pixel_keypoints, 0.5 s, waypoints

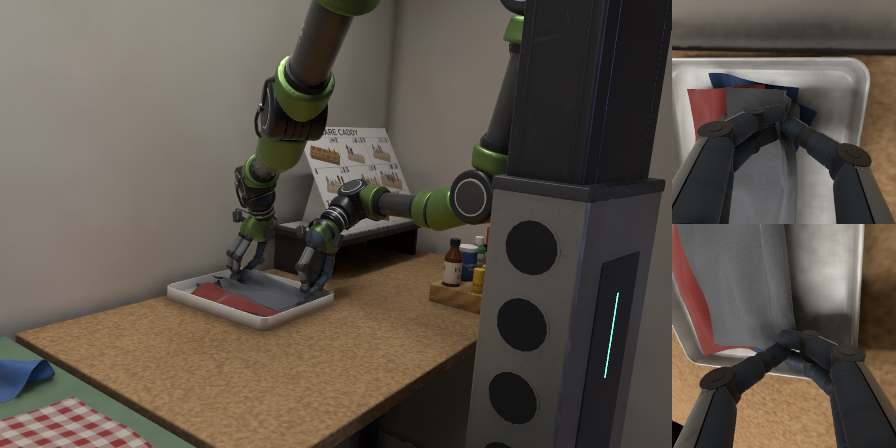R -63 138 1288, -32 94 -7, 56 25 79, 0, tips 0 -3 141, 12 3 143, -12 6 145. L -224 113 1391, -39 91 11, 58 15 80, 0, tips 0 7 143, 12 -7 144, -12 -11 145. Base. Camera 1226, 6 -98 -19

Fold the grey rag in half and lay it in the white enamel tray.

R486509493466587493472589497t500511494i500493497m500487494 L422495496t500485492i500511495m500514494 B500500500
